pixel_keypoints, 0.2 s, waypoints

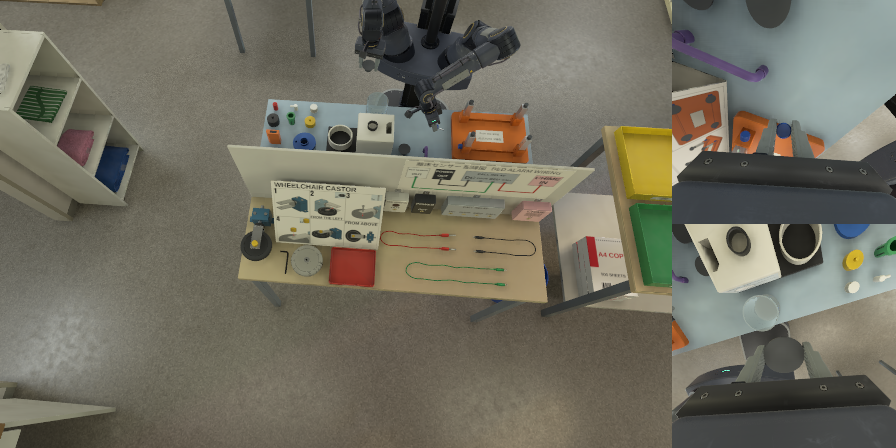R 133 -640 1623, 2 36 93, -96 -26 12, 52. L 423 -422 1729, 36 39 84, -17 -86 48, 20. Base. Camera 1570, -1 -36 -93

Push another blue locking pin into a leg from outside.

R533229500539266500524262499 L590318532601337520602342526 B500501500
